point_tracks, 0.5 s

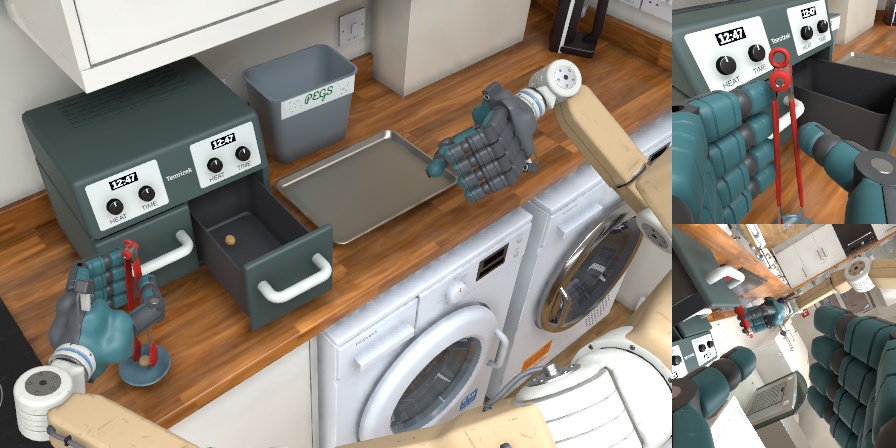R 202 -95 1241, -74 61 -28, 47 17 -87, 51, tips 0 -40 180, 43 36 183, 14 36 183, -14 36 183, -43 36 183. L -332 96 1160, 17 -51 84, 98 20 -8, 19, tips 0 25 180, 43 -20 183, 14 -20 183, -14 -20 183, -43 -20 183. Camera 2001, 1 -73 -69
0: (499.5, 128.0, 1.275)
1: (440.0, 165.6, 1.272)
2: (464.9, 169.7, 1.211)
3: (0.000, -0.040, 0.180)
4: (0.043, 0.036, 0.183)
5: (0.014, 0.036, 0.183)
6: (-0.014, 0.036, 0.183)
7: (-0.043, 0.036, 0.183)
10: (94.9, 330.5, 1.059)
11: (140.3, 285.3, 1.158)
12: (117.0, 280.2, 1.161)
13: (0.000, 0.025, 0.180)
14: (0.043, -0.020, 0.183)
15: (0.014, -0.020, 0.183)
16: (-0.014, -0.020, 0.183)
17: (-0.043, -0.020, 0.183)

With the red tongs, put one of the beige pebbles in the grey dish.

0: (499.5, 128.0, 1.275)
1: (440.0, 165.7, 1.272)
2: (465.0, 169.7, 1.211)
10: (94.0, 325.8, 1.053)
11: (135.9, 279.8, 1.152)
12: (120.3, 276.5, 1.155)
13: (0.000, 0.022, 0.180)
14: (0.043, -0.020, 0.182)
15: (0.014, -0.018, 0.183)
16: (-0.014, -0.018, 0.183)
17: (-0.043, -0.018, 0.183)
